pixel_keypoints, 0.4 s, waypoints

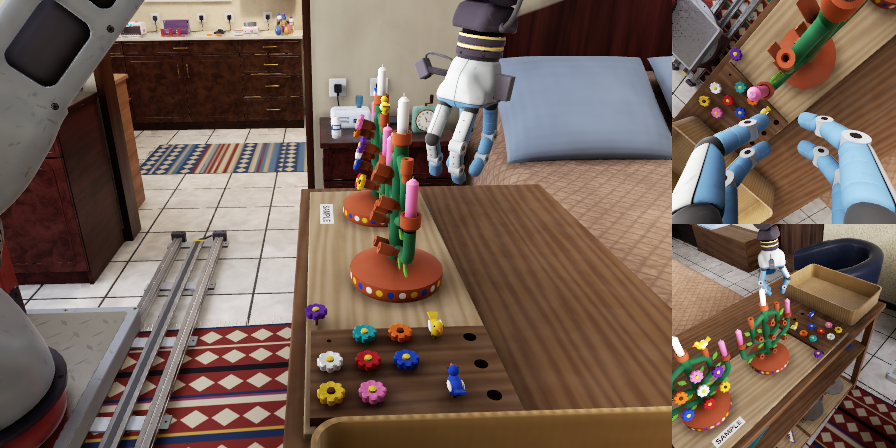R 171 -82 753, -9 90 43, 63 -28 72, 31, tips 18 -23 146, 18 24 146, -18 24 146, -18 -24 146. Base. Camera 512, -1 -91 -42

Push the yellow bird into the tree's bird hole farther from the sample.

R645388475606512485636509467t500500500i500500500m500499500r500501500 B500500500
